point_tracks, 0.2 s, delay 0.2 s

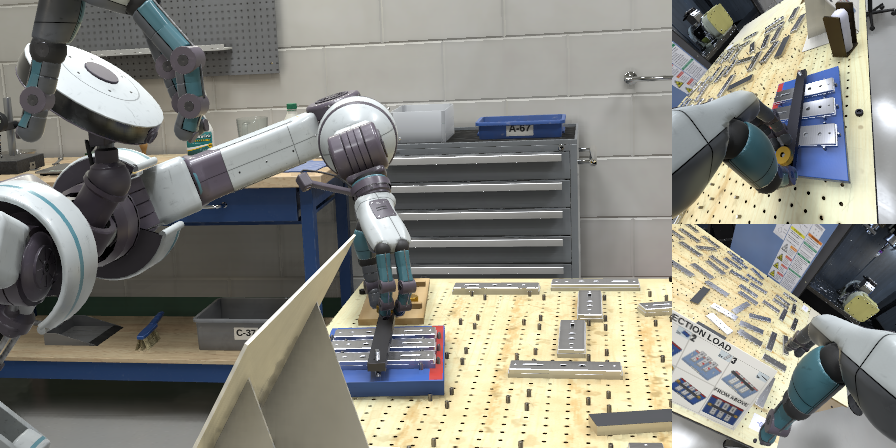R -187 -87 904, 6 98 19, 97 -1 -22, 119, tips 21 -14 152, 30 130 154, 6 130 155. L 75 121 1711, 5 98 20, -40 -16 90, 36, tips 22 -29 153, 34 -86 154, 9 -86 154. Camera 521, -6 -98 -19
0: (94.3, -30.4, 0.881)
1: (32.1, 121.1, 0.920)
2: (188.1, 115.2, 0.889)
3: (0.021, -0.014, 0.152)
4: (0.030, 0.130, 0.154)
5: (0.006, 0.130, 0.155)
10: (379.3, 225.6, 1.687)
11: (375.1, 296.6, 1.737)
12: (390.9, 304.7, 1.686)
13: (0.022, -0.029, 0.153)
14: (0.034, -0.086, 0.154)
15: (0.009, -0.086, 0.154)

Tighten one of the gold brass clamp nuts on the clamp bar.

0: (94.8, -29.9, 0.881)
1: (32.6, 121.7, 0.920)
2: (188.6, 115.8, 0.888)
10: (378.7, 225.7, 1.686)
11: (367.1, 299.3, 1.724)
12: (399.1, 302.1, 1.696)
13: (0.021, -0.029, 0.153)
15: (0.009, -0.087, 0.154)
